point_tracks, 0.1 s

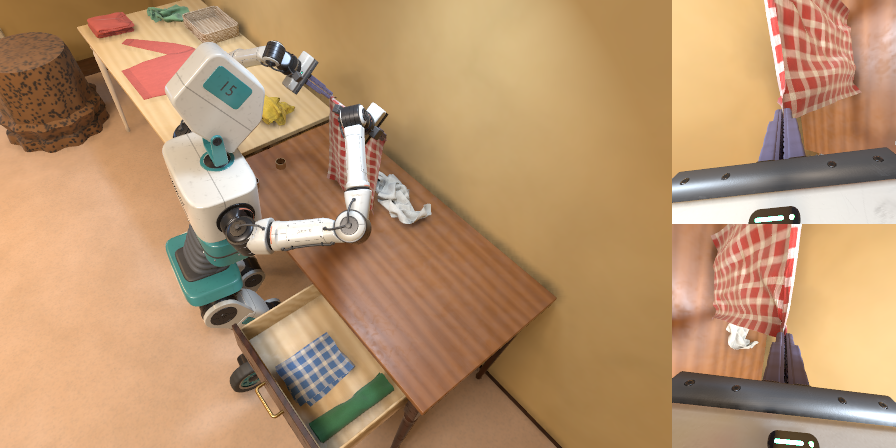R 147 -287 1436, 39 1 92, 60 -77 -24, 2. L -30 -466 1577, 64 27 72, -59 77 24, 2. Base. Camera 2118, 3 -64 -77
0: (368.5, 126.9, 1.325)
1: (378.1, 137.4, 1.438)
2: (382.3, 131.9, 1.433)
10: (303.4, 75.2, 1.491)
11: (324.8, 95.0, 1.580)
12: (328.5, 89.8, 1.574)
base: (0.000, 0.000, 0.000)

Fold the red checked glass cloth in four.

0: (365.3, 129.9, 1.326)
1: (374.6, 141.1, 1.439)
2: (378.5, 136.1, 1.435)
10: (300.4, 78.0, 1.491)
11: (321.0, 99.0, 1.580)
12: (325.2, 93.3, 1.575)
